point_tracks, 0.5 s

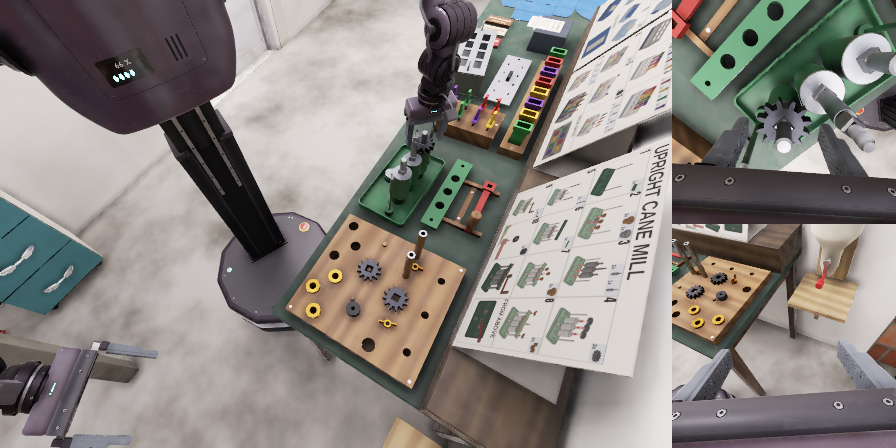R -320 274 516, 87 29 41, -5 86 -50, 110. L 232 -226 845, 9 51 86, -98 19 -1, 72. Base. Camera 766, -9 -51 -86
0: (43.3, 387.6, 0.467)
1: (149.5, 350.5, 0.549)
2: (120.1, 442.4, 0.483)
10: (430.8, 98.7, 0.742)
11: (405.9, 140.3, 0.844)
12: (440.4, 133.7, 0.845)
base: (0.000, 0.000, 0.000)

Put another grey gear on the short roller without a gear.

0: (43.0, 387.6, 0.467)
1: (149.3, 350.5, 0.549)
2: (119.8, 442.4, 0.484)
10: (430.3, 71.9, 0.654)
11: (402.7, 122.0, 0.757)
12: (441.1, 114.6, 0.758)
